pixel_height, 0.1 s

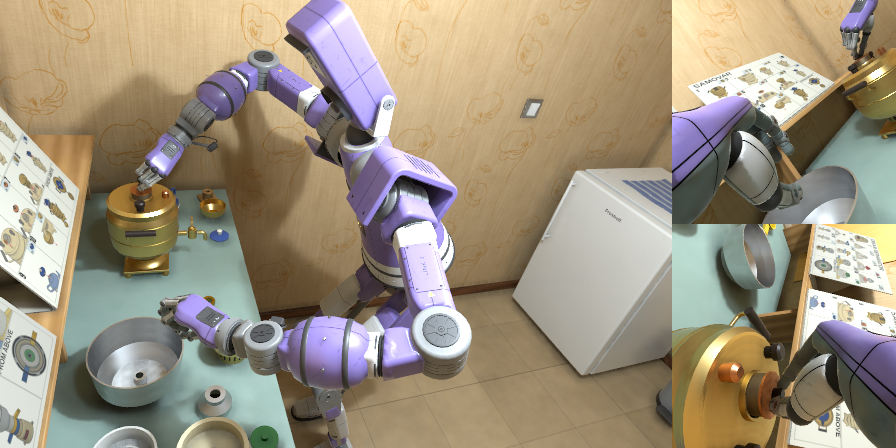R -389 646 1018, -65 76 -3, 3 -1 -100, 3, tips 15 34 124, 16 60 125, 7 45 63, -10 43 56. L -197 708 630, -58 77 28, 69 64 -34, 34, tips 15 -23 124, 24 -71 125, 6 -71 125, -10 -40 66. Base. Camera 909, 9 56 83, 99 -16 0

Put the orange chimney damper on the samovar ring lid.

R142183263500500500503t500498500i500502500m500500500r500499500 L177323201500500500499t500500500i500500500m500499500r500500500 B500500500
